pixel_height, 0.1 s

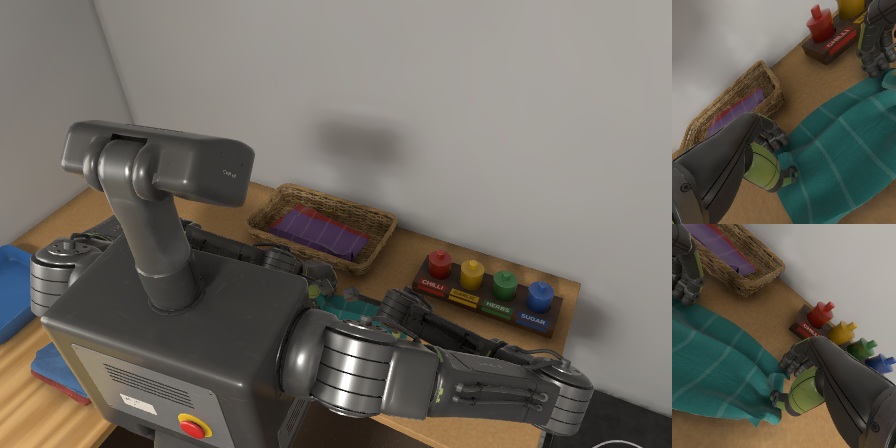R 98 953 726, -4 100 3, 42 -1 91, 35, tips 15 22 124, 21 72 125, 4 72 125, -13 73 122, -28 74 109. L -75 954 815, 5 100 -1, -54 1 -84, 34, tips 15 -22 124, 21 -72 125, 4 -72 125, -13 -72 121, -28 -74 109. Base. Camera 971, -3 66 75, 100 5 0

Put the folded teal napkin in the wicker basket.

R400327018500500500501t500500500i500500500m500500500r500499500l500500500 L322299016500500500499t500499500i500500500m500500500r500500500l500500500
